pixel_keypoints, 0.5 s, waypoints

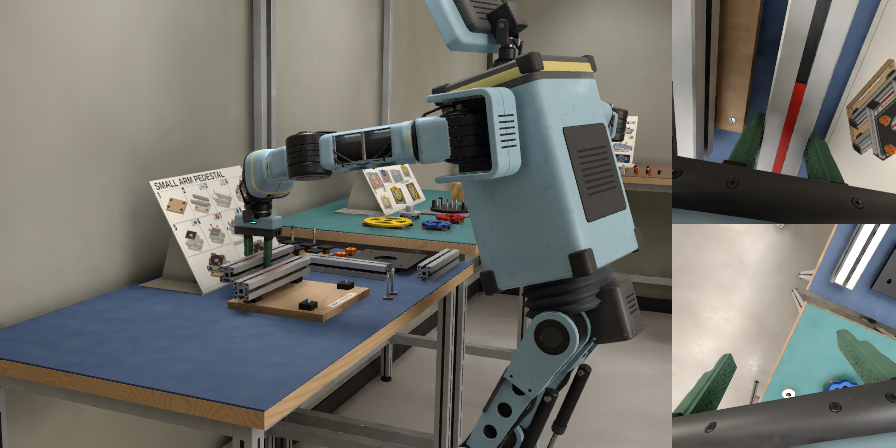R 449 -106 2410, -1 99 17, -98 2 -18, 110. L -195 98 2115, -2 99 17, -91 -8 41, 40. Base. Camera 525, 1 -98 -17

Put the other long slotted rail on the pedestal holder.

R657380500 L446452461437525460454528462 B500500500
